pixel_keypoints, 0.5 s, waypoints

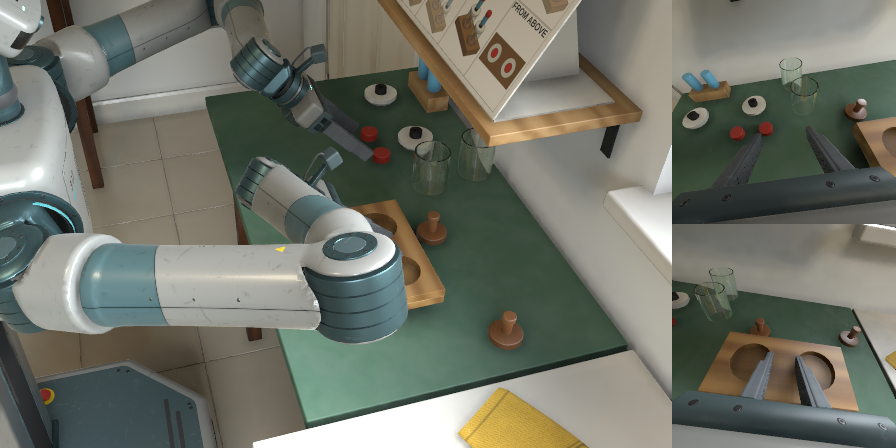R 86 36 1262, 73 35 59, 28 63 -72, 39. L 41 -159 1440, 67 42 62, 27 63 -72, 80. Base. Camera 1720, 1 -75 -66

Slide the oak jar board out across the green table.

R495507509542530506552558512 L477324500 B500500500
